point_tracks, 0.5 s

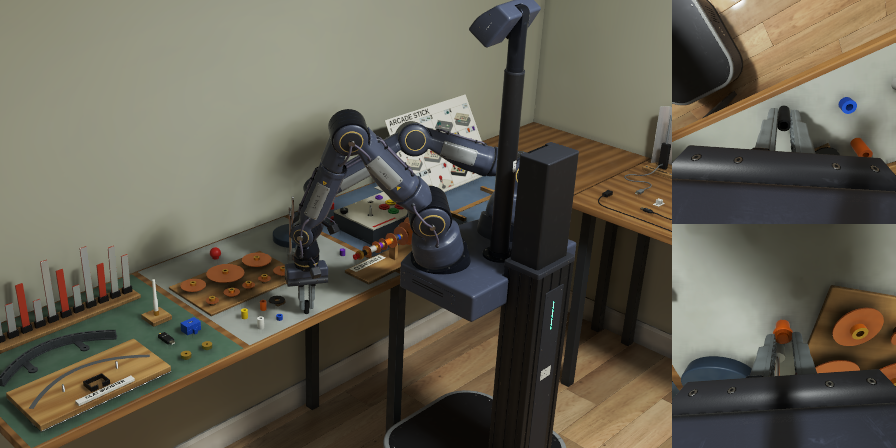R -106 87 2871, -23 80 55, -54 36 -76, 19. L -80 219 2626, -1 90 44, -97 9 -21, 14. Base. Camera 1372, 0 -90 -44
0: (308.5, 219.8, 2.805)
1: (303.4, 249.5, 2.886)
2: (296.0, 254.6, 2.856)
10: (305.4, 264.5, 2.573)
11: (299.5, 303.8, 2.622)
12: (311.7, 302.5, 2.629)
base: (0.000, 0.000, 0.000)

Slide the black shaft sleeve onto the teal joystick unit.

0: (308.9, 215.9, 2.799)
1: (302.9, 246.5, 2.876)
2: (297.4, 250.2, 2.854)
10: (305.4, 264.5, 2.573)
11: (300.1, 303.8, 2.623)
12: (311.1, 302.5, 2.629)
